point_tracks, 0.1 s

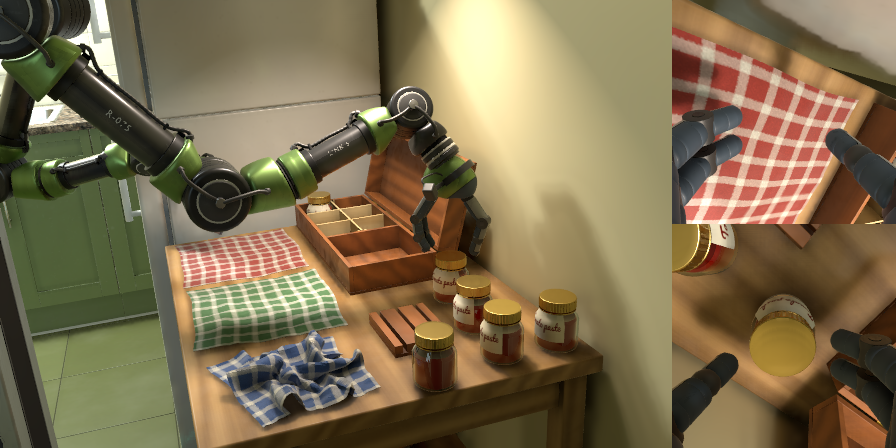R 197 34 1148, 7 94 32, -88 -10 47, 65, tips 0 -42 146, 12 41 146, -12 41 147. L -239 -16 1491, 40 76 51, 72 -60 34, 59, tips 0 39 145, 12 -37 147, -12 -37 147. Base. Camera 522, -7 -94 -33
0: (448.4, 175.3, 1.110)
1: (473.8, 245.6, 1.128)
2: (426.1, 240.2, 1.168)
3: (0.000, -0.042, 0.146)
4: (0.012, 0.041, 0.146)
5: (-0.012, 0.041, 0.147)
10: (200.9, 172.6, 1.430)
11: (241.5, 205.2, 1.505)
12: (214.1, 226.4, 1.478)
13: (0.000, 0.039, 0.145)
14: (0.012, -0.037, 0.147)
15: (-0.012, -0.037, 0.147)
base: (0.000, 0.000, 0.000)

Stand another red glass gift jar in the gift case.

0: (448.8, 184.0, 1.114)
1: (474.2, 253.9, 1.132)
2: (426.5, 248.2, 1.173)
4: (0.012, 0.041, 0.147)
10: (201.0, 172.6, 1.430)
11: (241.6, 205.2, 1.505)
12: (214.1, 226.5, 1.478)
14: (0.012, -0.038, 0.147)
15: (-0.012, -0.038, 0.147)
